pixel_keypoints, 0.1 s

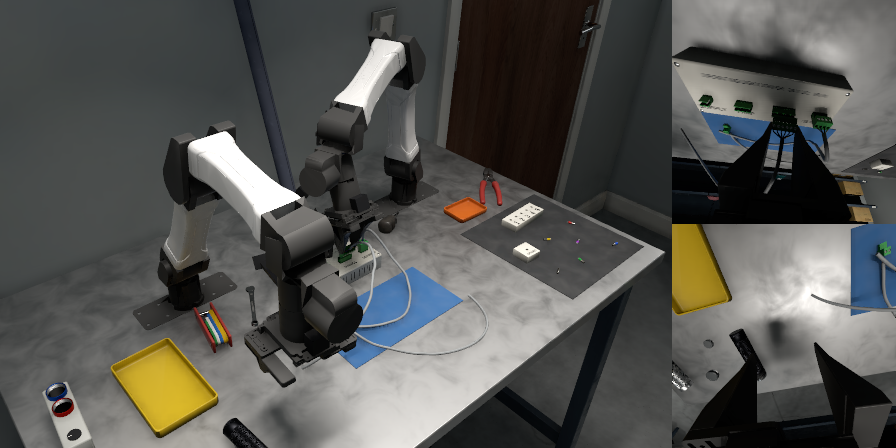R -78 195 910, -2 81 58, 79 -34 51, 75. L 21 43 1218, 24 92 29, 79 -37 50, 30. Camera 790, 0 -83 -56

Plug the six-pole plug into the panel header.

R445603500 L494448501517525499501536503
